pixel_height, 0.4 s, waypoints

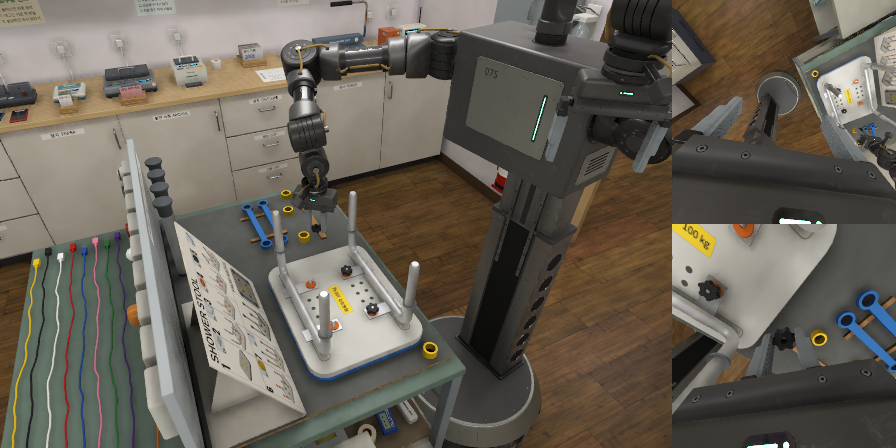R -59 748 961, 0 100 0, -97 0 25, 30. L 385 319 575, 0 100 0, -96 0 29, 110. Base. Camera 876, 0 61 79, 100 1 0

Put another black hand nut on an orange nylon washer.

R311253144500460501471 L594156557500500500500 B500500500
